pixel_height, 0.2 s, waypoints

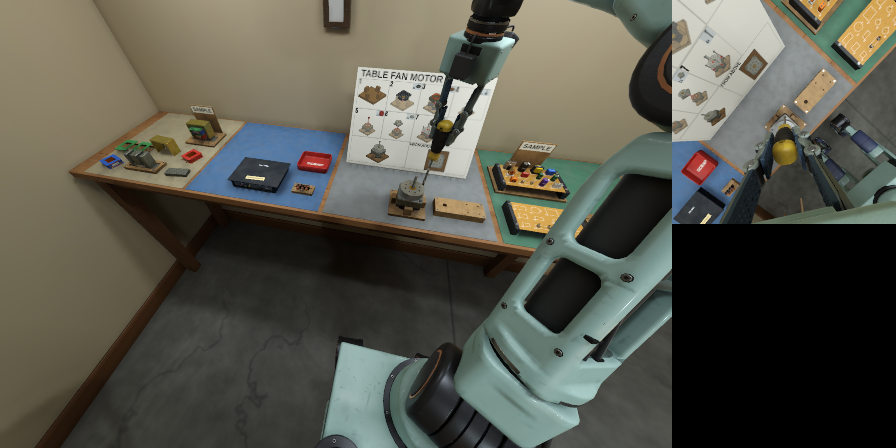R 258 288 515, 0 100 3, 69 2 -73, 31. Base. Camera 521, 0 78 63, 100 0 0

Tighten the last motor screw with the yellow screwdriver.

R442133230500514500469 B500500500
